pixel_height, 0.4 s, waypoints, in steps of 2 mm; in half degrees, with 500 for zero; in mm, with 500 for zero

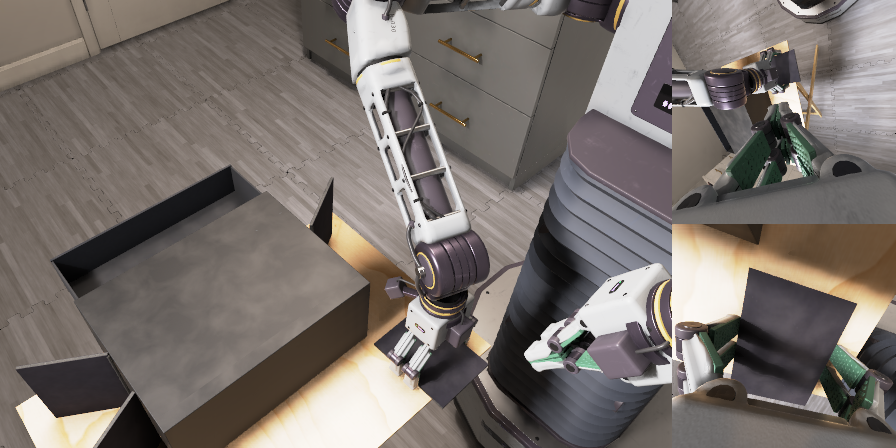R 142 816 468, -1 100 1, 75 0 67, 106. L 217 522 308, -35 87 36, 60 50 -63, 0. Camera 1489, 0 74 67, 100 1 0

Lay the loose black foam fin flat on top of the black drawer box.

R430349342500500500497 L552345483500500500500
